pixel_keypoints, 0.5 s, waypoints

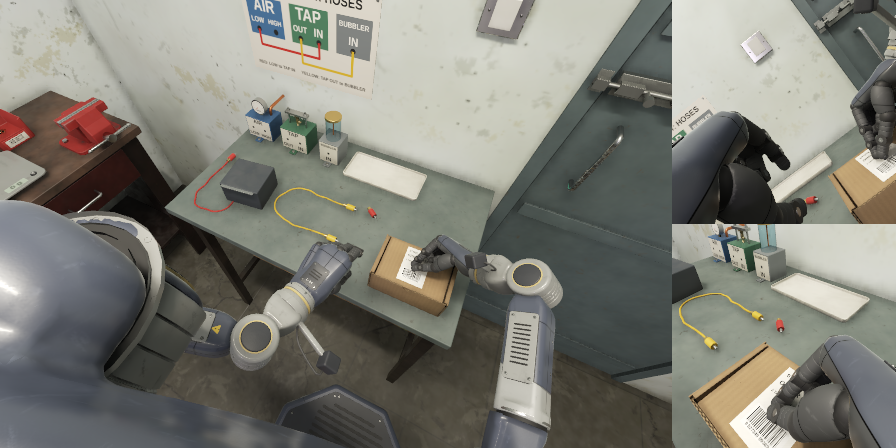R 184 93 688, -63 44 63, -1 -82 57, 0, tips 17 42 125, 17 52 126, 6 45 65, -10 42 58, -21 41 53. L 32 79 593, 41 -1 91, -46 86 21, 18, tips 15 -24 125, 16 -70 126, 6 -44 74, -10 -40 66, -21 -39 59. Base. Head 26 55. Camera 706, 0 -57 -82

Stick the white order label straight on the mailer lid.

R639519443589560450588548451t499503499i501498499m500499504r500498503l500499503 L488571502511571502521544500t500500500i500500500m500500499r500500500l500500500 B500500500
